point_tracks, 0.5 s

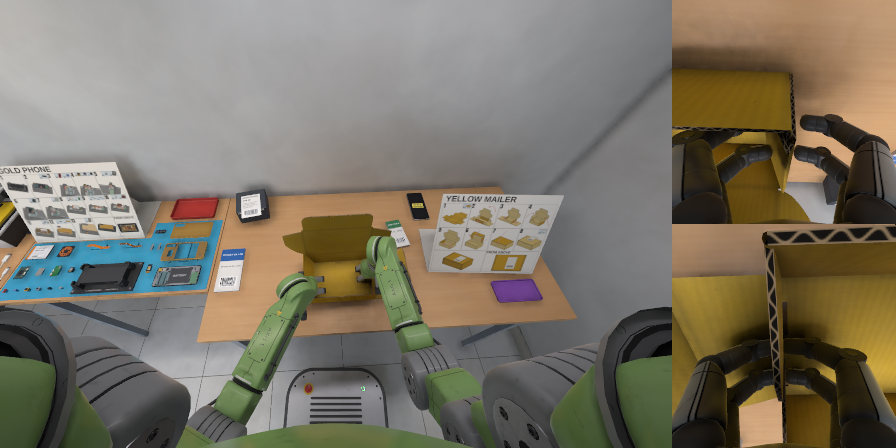R 126 193 913, 0 47 88, -100 5 -3, 0, tips 18 -9 130, 18 5 129, -18 7 129, -18 -8 129. L -104 210 862, -2 16 99, -100 7 -3, 33, tips 19 23 129, 18 -26 130, -18 -20 129, -18 19 129. Base. Head 0 55. Camera 863, 0 -57 -82
0: (374.2, 265.3, 0.807)
1: (372.2, 275.9, 0.913)
2: (366.8, 276.2, 0.913)
3: (0.018, -0.009, 0.130)
4: (0.018, 0.005, 0.129)
5: (-0.018, 0.007, 0.129)
6: (-0.018, -0.008, 0.129)
10: (300.8, 287.1, 0.744)
11: (297.1, 284.6, 0.861)
12: (312.4, 283.5, 0.863)
13: (0.019, 0.023, 0.129)
14: (0.018, -0.026, 0.130)
15: (-0.018, -0.020, 0.129)
16: (-0.018, 0.019, 0.129)
base: (0.000, 0.000, 0.000)
head: (-0.001, 0.960)

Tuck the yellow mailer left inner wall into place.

0: (373.9, 266.3, 0.813)
1: (372.1, 277.2, 0.918)
2: (366.7, 277.5, 0.917)
3: (0.018, -0.002, 0.125)
4: (0.018, -0.006, 0.122)
5: (-0.018, -0.005, 0.124)
6: (-0.018, 0.006, 0.123)
10: (299.9, 287.4, 0.746)
11: (300.1, 284.6, 0.864)
12: (307.3, 284.2, 0.865)
13: (0.019, 0.014, 0.127)
14: (0.018, -0.008, 0.125)
15: (-0.018, -0.008, 0.125)
16: (-0.018, 0.009, 0.125)
